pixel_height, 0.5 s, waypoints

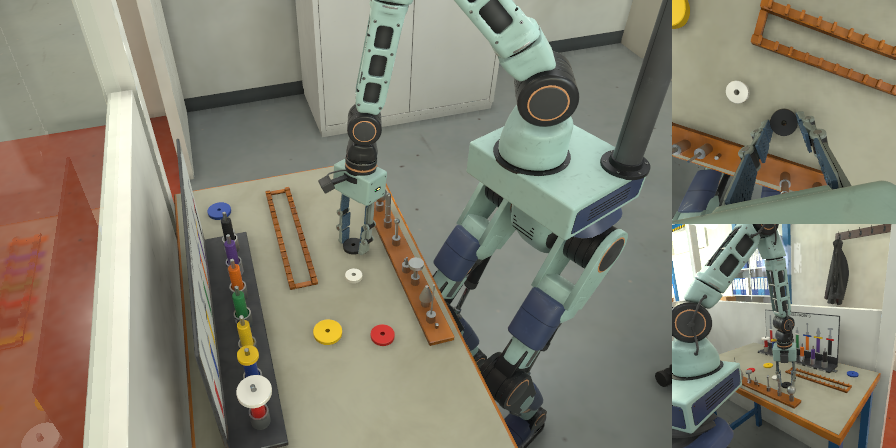R 2 921 971, -9 99 -10, -74 0 67, 44. Base. Camera 946, -3 67 74, 100 4 0

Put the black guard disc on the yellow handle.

R330237093500495500494 B500500500
